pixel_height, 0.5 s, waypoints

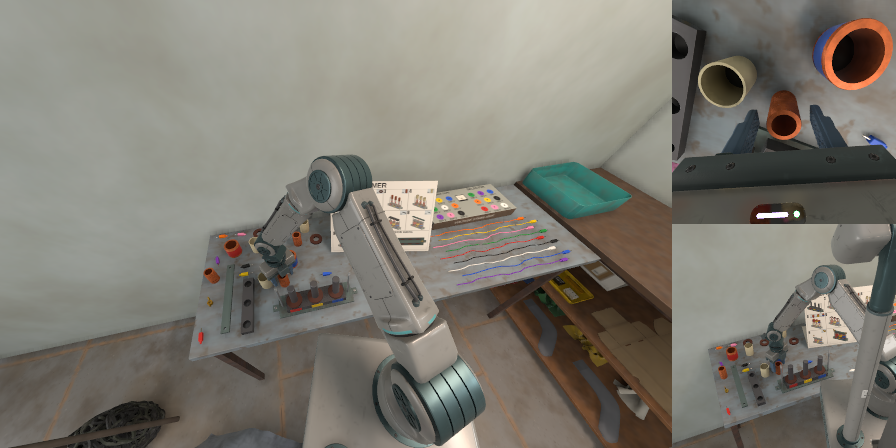R -198 760 403, 0 100 0, 73 0 68, 59. Base. Head 6 49. Camera 810, 0 75 66, 100 0 0

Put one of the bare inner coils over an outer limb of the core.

R282275059500499500471 E501500
